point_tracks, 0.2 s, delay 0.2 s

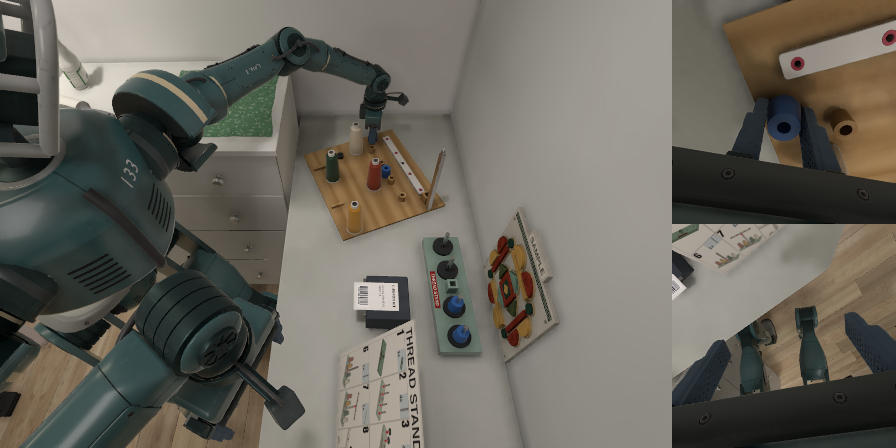R -105 194 460, 3 57 82, -41 76 -51, 110. L 120 -285 1209, 3 57 82, -15 81 -56, 30. Base. Camera 858, -4 -57 -82
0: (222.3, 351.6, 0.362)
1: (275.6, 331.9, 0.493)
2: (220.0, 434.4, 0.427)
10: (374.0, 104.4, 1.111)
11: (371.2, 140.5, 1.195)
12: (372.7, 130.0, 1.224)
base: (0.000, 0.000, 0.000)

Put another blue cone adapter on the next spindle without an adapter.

0: (222.0, 351.4, 0.362)
1: (275.4, 331.7, 0.493)
2: (219.7, 434.3, 0.427)
10: (375.4, 91.1, 1.048)
11: (372.0, 129.7, 1.133)
12: (374.2, 119.9, 1.159)
